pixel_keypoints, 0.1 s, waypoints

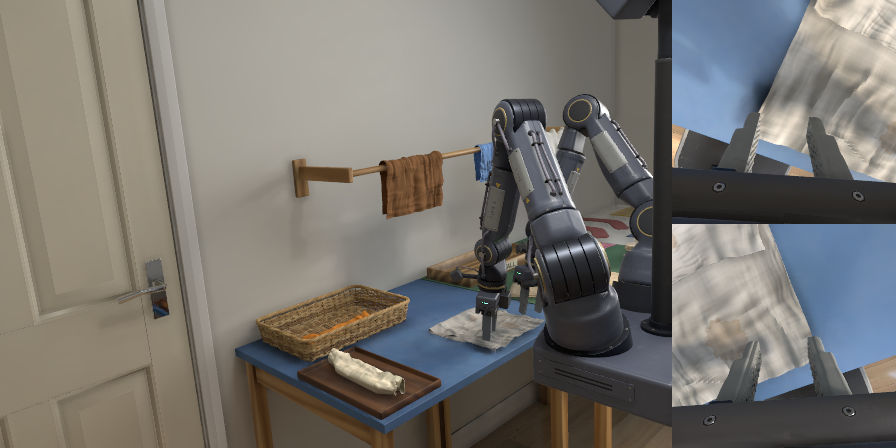R 531 230 1577, -6 96 27, 94 -4 33, 40. L 385 268 1451, 5 94 35, 47 -33 82, 40. Base. Camera 631, -9 -98 -20

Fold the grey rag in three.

R698567496689634489703627496 L657597504663657494651670498 B500499500
